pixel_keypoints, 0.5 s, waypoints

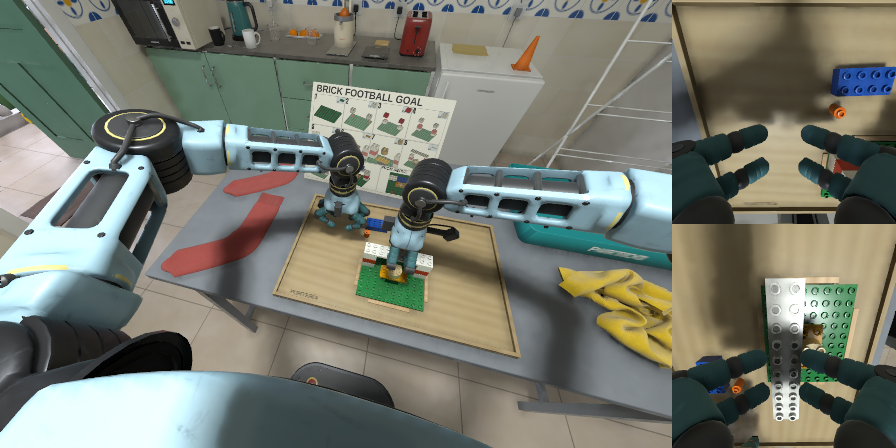R 148 72 537, 0 61 80, -25 77 -59, 27, tips 19 -22 108, 19 22 107, -19 22 107, -19 -21 107. L 16 3 609, 0 61 79, 97 20 -16, 27, tips 18 22 109, 19 -22 108, -19 -22 109, -19 22 109. Base. Camera 547, 0 -61 -79

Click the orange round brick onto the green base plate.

R606452575588489566588516557t500495504i500505504m500505504r500495504 L529461488531508495516507486t500500500i500500500m500500500r500500500 B500500500
